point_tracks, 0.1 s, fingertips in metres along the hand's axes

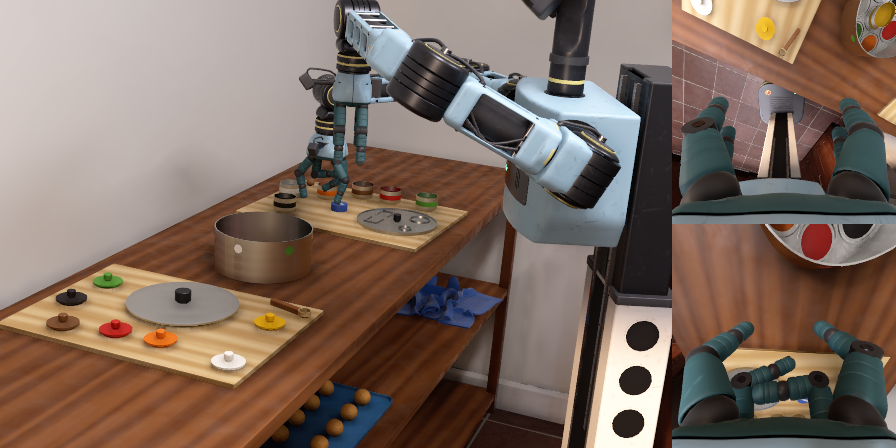R -26 -67 2271, -8 95 30, -93 -18 33, 61, tips 19 -39 131, 19 39 132, -19 -20 84, -19 5 118. L 22 -132 1822, -6 95 30, -1 -30 95, 112, tips 19 66 131, 19 -66 131, -19 -66 131, -19 66 131. Base. Camera 1536, 6 -95 -30
0: (327.1, 137.8, 2.234)
1: (340.5, 195.3, 2.258)
2: (305.6, 188.8, 2.284)
3 thumb: (0.019, -0.039, 0.131)
4 index: (0.019, 0.039, 0.132)
5 middle: (-0.019, -0.020, 0.084)
6 ring: (-0.019, 0.005, 0.118)
10: (352.0, 78.1, 1.786)
11: (346.6, 138.3, 1.885)
12: (348.3, 156.2, 1.760)
13 thumb: (0.019, 0.066, 0.131)
14 index: (0.019, -0.066, 0.131)
15 middle: (-0.019, -0.066, 0.131)
16 ring: (-0.019, 0.066, 0.131)
base: (0.000, 0.000, 0.000)

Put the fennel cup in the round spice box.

0: (348.8, 137.3, 2.301)
1: (363.3, 191.0, 2.339)
2: (326.7, 188.9, 2.336)
3 thumb: (0.019, -0.038, 0.132)
4 index: (0.019, 0.038, 0.132)
5 middle: (-0.019, -0.021, 0.086)
6 ring: (-0.019, 0.009, 0.116)
10: (352.2, 78.1, 1.786)
11: (346.6, 138.2, 1.885)
12: (348.4, 156.2, 1.760)
